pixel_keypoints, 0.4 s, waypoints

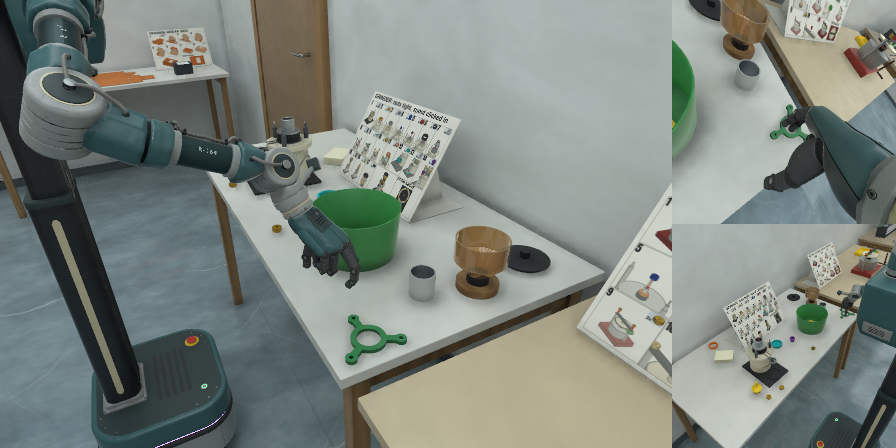R -14 90 864, -2 82 57, 87 29 -40, 83, tips 15 -2 125, 23 97 125, 6 96 125, -10 40 66, -21 39 60. Base. Camera 1333, -4 -88 -48

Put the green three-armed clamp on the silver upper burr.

R530545435506614436551646419t500500500i500500500m500500500r500500500l500500500 B500500500
